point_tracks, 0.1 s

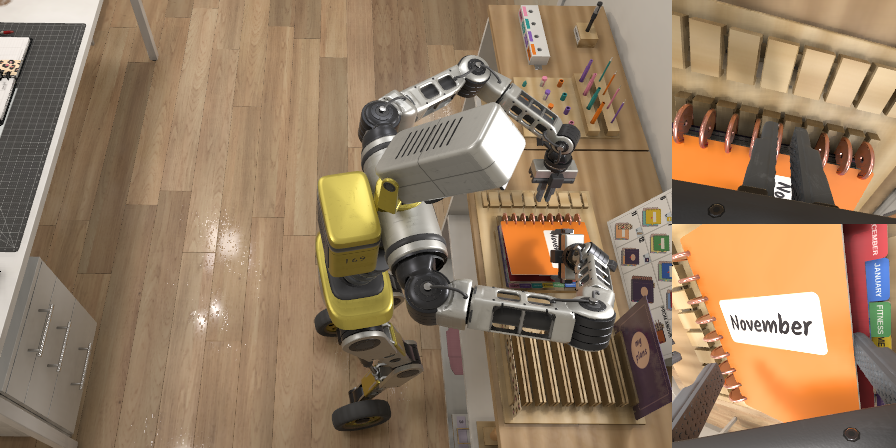R 576 81 1608, -2 1 100, -1 100 -1, 106. L 576 -76 1707, -1 66 75, 100 1 1, 12. Base. Camera 2310, 1 -51 -86
0: (573.9, 256.1, 1.488)
1: (555.5, 230.0, 1.609)
2: (555.1, 278.1, 1.608)
10: (554.5, 163.9, 1.617)
11: (548.1, 195.6, 1.707)
12: (536.5, 195.5, 1.707)
base: (0.000, 0.000, 0.000)

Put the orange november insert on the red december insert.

0: (574.1, 260.9, 1.486)
1: (555.7, 234.3, 1.606)
2: (555.3, 282.5, 1.605)
10: (555.7, 180.4, 1.608)
11: (547.8, 206.4, 1.709)
12: (536.3, 206.3, 1.708)
